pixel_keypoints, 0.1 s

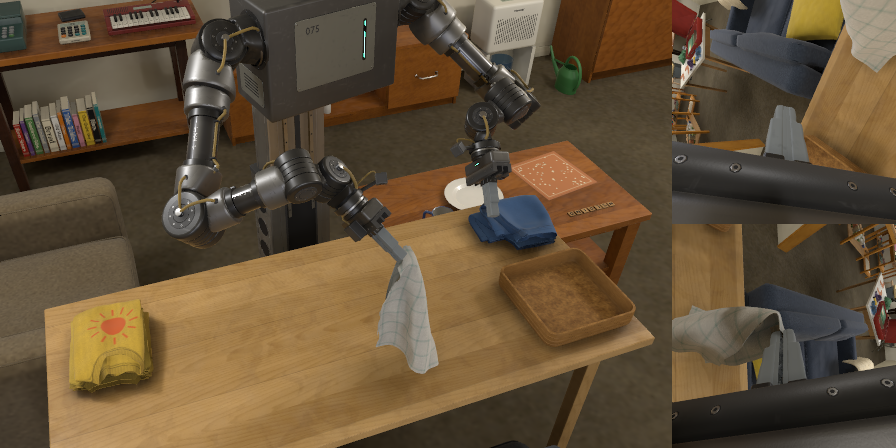R 126 60 1347, 69 72 8, 35 -24 -90, 2. L 342 -28 1458, 7 97 -23, -35 24 91, 0. Base. Camera 2037, 0 -77 -64

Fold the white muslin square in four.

R520479500560543498562541502 B500500500
